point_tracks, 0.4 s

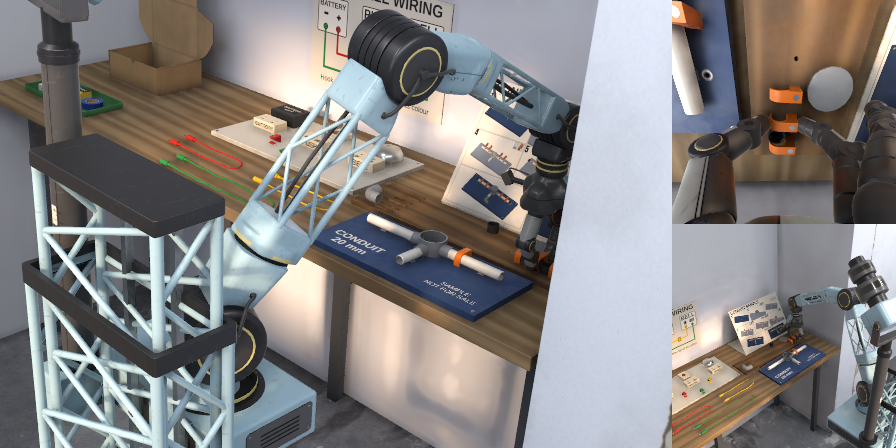R 401 59 1916, -2 89 46, 69 -32 65, 31, tips 0 -29 175, 30 106 171, 0 25 177, -30 106 171. Base. Camera 896, 5 -90 -43
0: (546.9, 198.0, 1.861)
1: (532.5, 257.6, 1.900)
2: (547.0, 248.7, 1.933)
3: (0.000, -0.029, 0.175)
4: (0.030, 0.106, 0.171)
5: (0.000, 0.025, 0.177)
6: (-0.030, 0.106, 0.171)
base: (0.000, 0.000, 0.000)

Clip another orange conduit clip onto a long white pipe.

0: (547.6, 193.9, 1.858)
1: (535.3, 252.5, 1.901)
2: (545.6, 246.1, 1.925)
3: (0.000, -0.019, 0.173)
4: (0.030, 0.099, 0.175)
5: (0.000, 0.012, 0.173)
6: (-0.030, 0.096, 0.176)
